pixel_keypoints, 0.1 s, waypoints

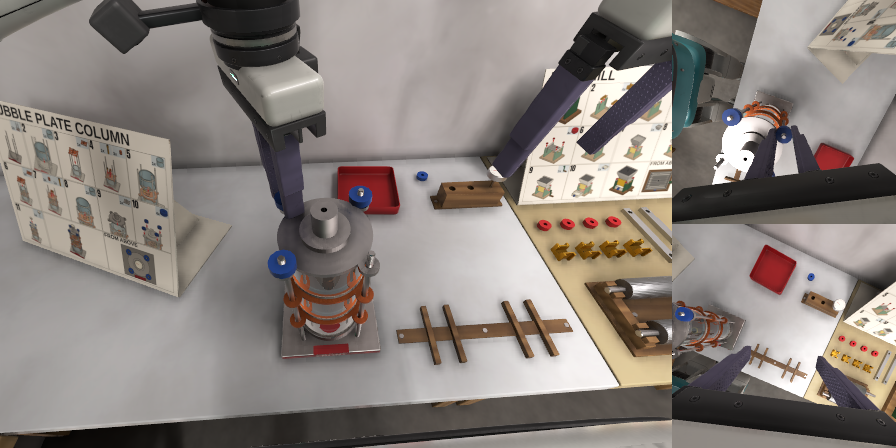R 255 -86 333, -5 52 85, 94 -26 21, 120. L -62 -33 352, 0 63 78, -53 -66 53, 27. Base. Head -4 51. Camera 523, 0 -63 -78

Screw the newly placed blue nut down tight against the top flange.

R815229501666409499757372501 L433322499440438507461481492 B500500500 E502499
